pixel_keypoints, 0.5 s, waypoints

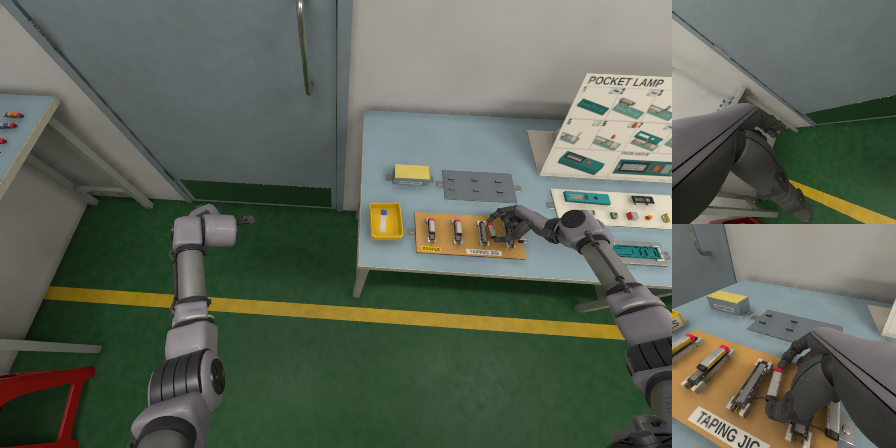R 468 15 876, -51 41 76, 0 -88 48, 30, tips 16 15 124, 23 76 125, 5 44 66, -12 41 59, -27 39 54. L -356 13 886, -20 44 88, 60 76 -24, 96, tips 15 12 123, 26 -105 124, 5 -106 125, -16 -106 122, -40 -102 103. Base. Camera 1644, 0 -42 -91

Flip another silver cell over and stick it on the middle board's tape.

R702485493660516501659500493t500504500i500495499m500500500r500500500l500500500 L373476500 B500500500
